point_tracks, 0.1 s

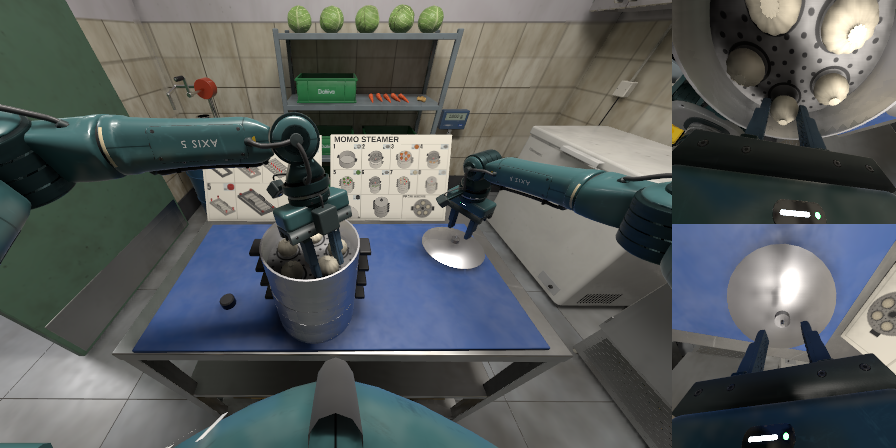R 364 15 659, 13 72 68, -47 -56 68, 46. L -16 68 392, 20 88 43, 80 -40 46, 36. Base. Head 0 40. Camera 526, 0 -77 -64
0: (470.4, 195.3, 0.578)
1: (468.6, 234.9, 0.636)
2: (449.7, 221.9, 0.682)
10: (309.3, 198.4, 0.340)
11: (338.8, 254.7, 0.404)
12: (312.5, 270.1, 0.379)
base: (0.000, 0.000, 0.000)
head: (-0.001, 0.698)

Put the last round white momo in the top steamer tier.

0: (468.1, 200.1, 0.587)
1: (466.7, 238.7, 0.646)
2: (448.1, 225.6, 0.691)
10: (307.9, 201.1, 0.343)
11: (336.6, 257.0, 0.407)
12: (312.2, 271.4, 0.383)
